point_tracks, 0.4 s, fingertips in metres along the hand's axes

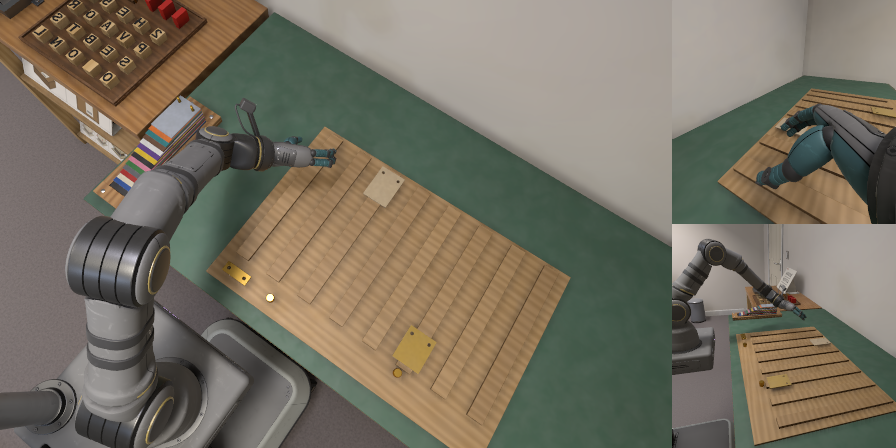R -43 -157 865, 38 -32 87, 88 41 -24, 66, tips 13 0 104, 18 78 105, 3 78 106. Base. Camera 1702, 4 -34 -94
0: (285.6, 157.2, 0.761)
1: (296.0, 138.4, 0.875)
2: (332.4, 153.8, 0.855)
3 thumb: (0.013, 0.000, 0.104)
4 index: (0.018, 0.078, 0.105)
5 middle: (0.003, 0.078, 0.106)
base: (0.000, 0.000, 0.000)

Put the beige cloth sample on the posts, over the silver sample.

0: (346.0, 178.6, 0.766)
1: (347.7, 157.1, 0.881)
2: (385.3, 172.7, 0.861)
4 index: (0.017, 0.078, 0.105)
